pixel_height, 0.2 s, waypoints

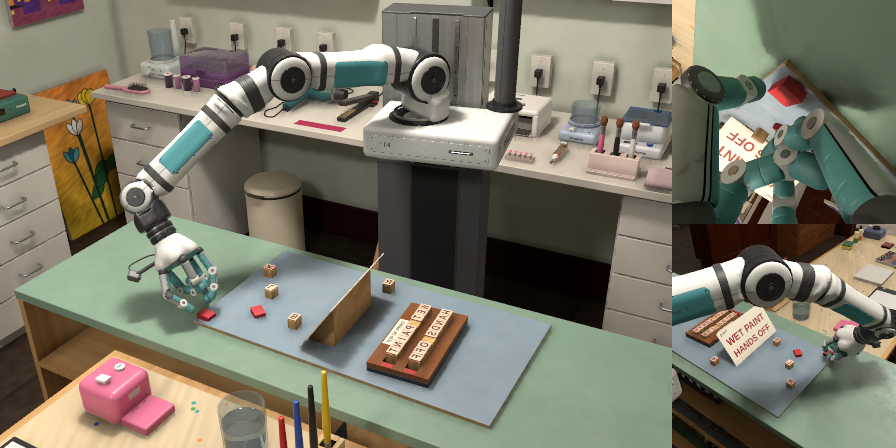R -312 880 1371, 51 76 -39, 66 -5 75, 31, tips 0 -37 147, -14 4 118, 10 13 147, -10 13 147, 20 7 91. Base. Camera 927, -2 46 89, 100 4 0

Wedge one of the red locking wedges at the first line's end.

R204304032500500500500t500500501i497501496m500500500r499500500l500500502 B500500500
